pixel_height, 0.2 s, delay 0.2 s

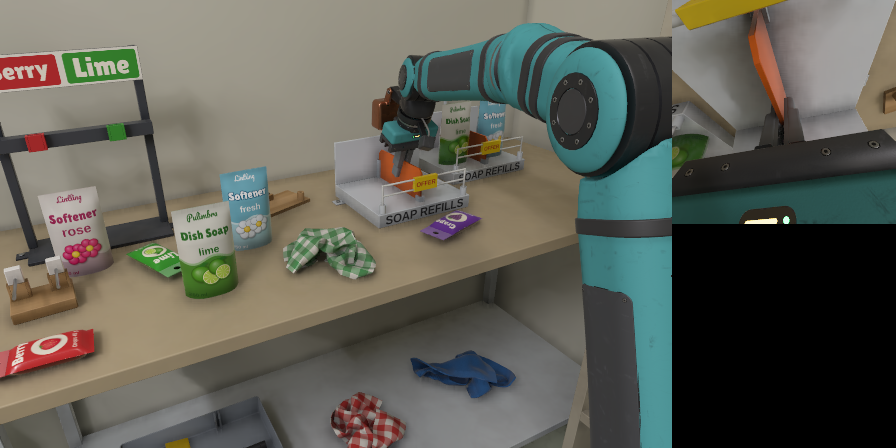R 132 384 1074, -15 94 31, -90 0 -44, 3. Base. Camera 457, -1 43 90, 100 2 0

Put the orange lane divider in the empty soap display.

R398170070500500500535 B500500500
